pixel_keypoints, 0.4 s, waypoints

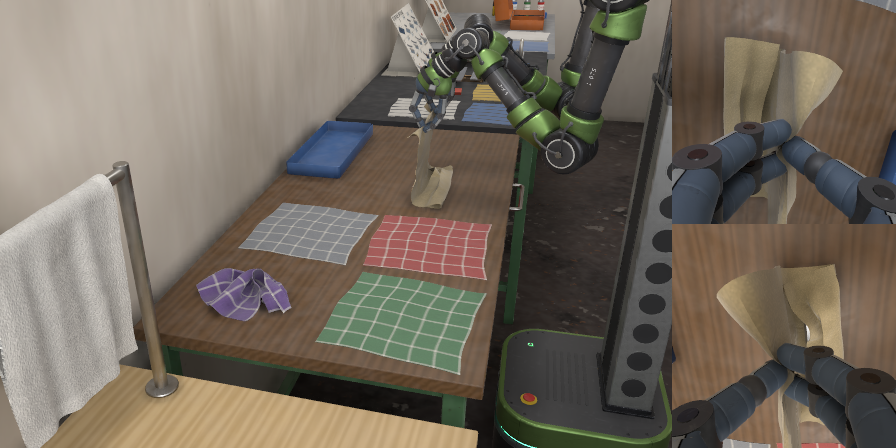R 282 -332 1847, -12 87 48, 95 24 -20, 0, tips 0 -7 146, 12 4 147, -12 5 148. L 234 -259 1703, -12 87 48, -95 -24 20, 0, tips 0 8 145, 12 -4 147, -12 -3 146. Base. Camera 1585, -3 -89 -45

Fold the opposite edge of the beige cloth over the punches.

R633284498622345498631347497t500525485i500481489m500478489 L627308498613374498625376496t500476486i500520489m500517491 B500500500
